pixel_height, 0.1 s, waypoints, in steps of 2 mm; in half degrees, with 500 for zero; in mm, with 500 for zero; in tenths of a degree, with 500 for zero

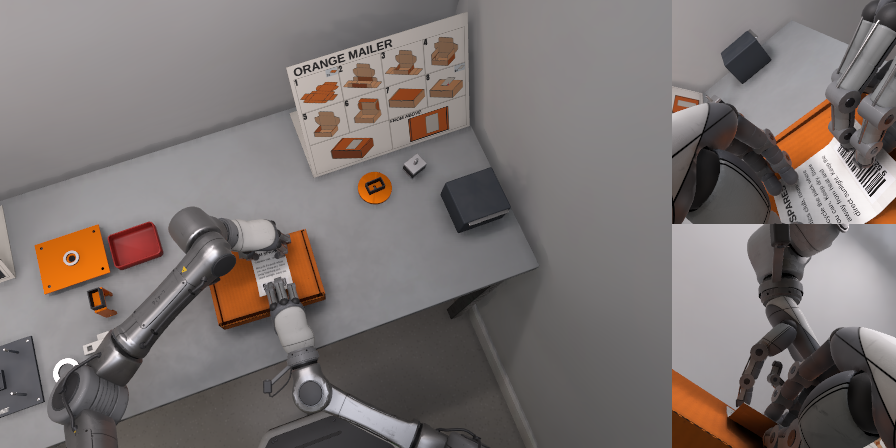R -128 1223 260, -24 57 79, -16 -82 55, 3, tips 17 41 134, 25 60 135, 6 60 135, -11 43 71. L -154 1222 339, 0 100 0, -96 0 -28, 31, tips 15 -27 134, 26 -74 135, 7 -75 135, -11 -43 71. Base. Camera 2099, 0 95 32, 100 0 0

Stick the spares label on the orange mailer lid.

R275289439500499499505t499497500i500502500m500502500r500500500 L266255431501500499501t500500500i500500500m500500500r500500500 B500500500
